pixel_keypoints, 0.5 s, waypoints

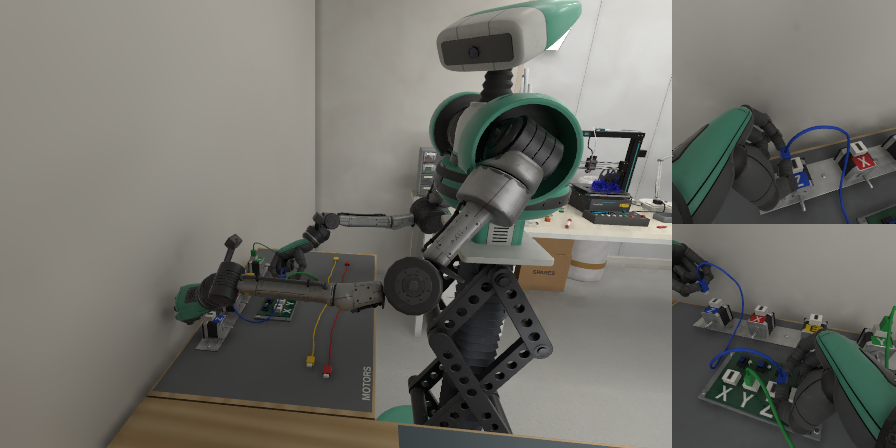R -144 164 1057, -9 95 -30, -99 -7 9, 5, tips 18 33 106, 18 59 109, 6 46 63, -10 43 56, -22 42 51. L -297 193 861, 2 54 84, 100 6 -6, 5, tips 18 -33 106, 19 -60 108, 6 -45 63, -11 -43 56, -22 -42 51. Base. Camera 562, 2 -94 -34

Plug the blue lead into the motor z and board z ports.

R453534494450596493444595492t500509495i502489494m500500500r500500500l500500500 L356598523378626522370626521t500496498i501505497m500500500r500500500l501500500 B500500500
